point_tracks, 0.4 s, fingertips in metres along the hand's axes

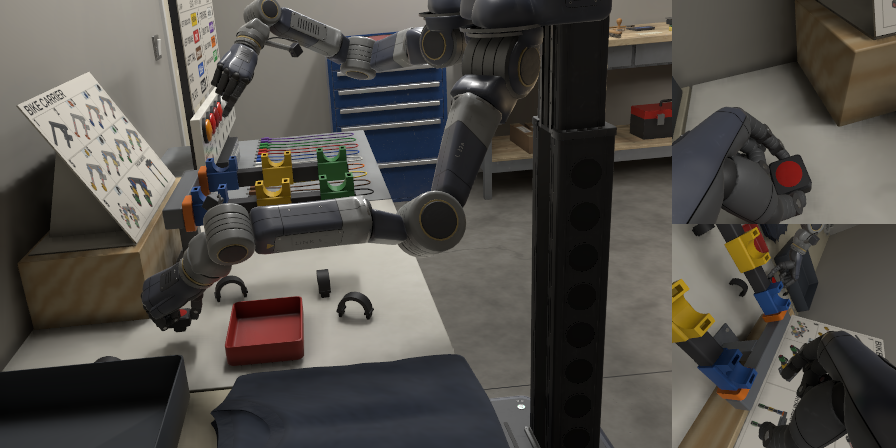R -237 -254 1544, -43 85 29, 4 34 -94, 33, tips 15 14 124, 15 79 125, 6 44 74, -10 40 66, -22 39 60. L -260 150 1152, 3 65 76, 99 -11 6, 20, tips 15 -21 124, 16 -68 125, 7 -44 68, -9 -40 60, -21 -40 54. Base. Camera 560, -8 -94 -34
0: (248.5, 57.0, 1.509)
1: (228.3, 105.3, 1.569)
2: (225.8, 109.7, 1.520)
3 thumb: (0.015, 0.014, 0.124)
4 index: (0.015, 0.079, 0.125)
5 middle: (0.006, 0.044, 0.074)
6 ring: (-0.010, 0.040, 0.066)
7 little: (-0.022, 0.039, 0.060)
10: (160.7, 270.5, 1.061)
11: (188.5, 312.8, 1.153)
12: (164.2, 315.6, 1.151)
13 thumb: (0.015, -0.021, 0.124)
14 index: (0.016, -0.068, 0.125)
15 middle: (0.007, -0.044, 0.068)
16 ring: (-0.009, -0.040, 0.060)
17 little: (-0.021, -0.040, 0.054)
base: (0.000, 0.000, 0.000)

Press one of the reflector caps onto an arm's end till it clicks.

0: (248.6, 57.0, 1.509)
1: (228.4, 105.2, 1.569)
2: (225.8, 109.7, 1.520)
5 middle: (0.006, 0.043, 0.073)
7 little: (-0.021, 0.039, 0.060)
10: (154.0, 232.3, 1.041)
11: (178.2, 279.0, 1.133)
12: (162.7, 280.7, 1.131)
13 thumb: (0.017, -0.044, 0.118)
14 index: (0.018, -0.046, 0.118)
15 middle: (0.007, -0.044, 0.064)
16 ring: (-0.010, -0.041, 0.057)
17 little: (-0.021, -0.041, 0.051)
